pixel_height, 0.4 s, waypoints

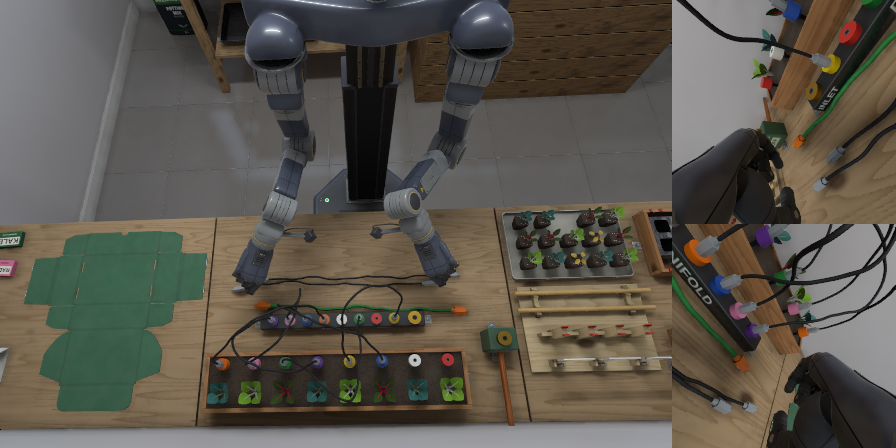R -285 1040 271, -53 85 2, -11 -4 -99, 14, tips 17 27 106, 17 67 108, 6 44 74, -10 40 66, -22 39 60. L 224 1049 290, 54 84 7, -15 1 99, 14, tips 17 -27 106, 17 -67 108, 6 -43 74, -10 -40 66, -22 -39 59. Base. Camera 1143, -5 93 37, 100 5 0

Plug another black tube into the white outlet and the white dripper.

R254272086514484530501t500499500i500501499m500500499r500500500l500500500 L460266086512514473501t500500500i500500500m500500500r500500500l500500500 B500500500
